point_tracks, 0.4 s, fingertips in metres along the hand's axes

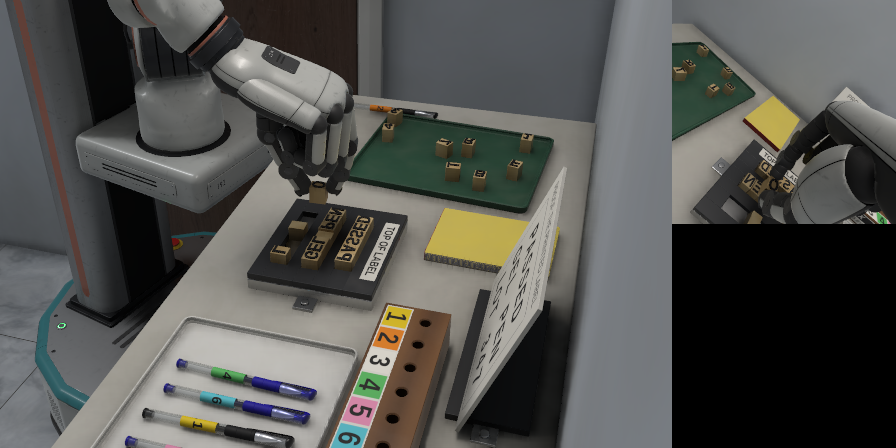R -22 -48 987, 12 83 54, 98 -1 -20, 3, tips 30 47 177, 30 84 179, 7 57 90, -14 54 83, -30 54 78. Camera 598, -2 -83 -55
0: (302.0, 89.4, 0.921)
1: (307.1, 182.4, 0.989)
2: (325.6, 182.0, 0.984)
3 thumb: (0.030, 0.047, 0.177)
4 index: (0.030, 0.084, 0.179)
5 middle: (0.007, 0.057, 0.090)
6 ring: (-0.014, 0.054, 0.083)
7 little: (-0.030, 0.054, 0.078)

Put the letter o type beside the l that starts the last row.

0: (267.9, 124.9, 0.902)
1: (275.5, 218.5, 0.967)
2: (291.3, 219.9, 0.960)
3 thumb: (0.031, 0.052, 0.176)
4 index: (0.030, 0.079, 0.177)
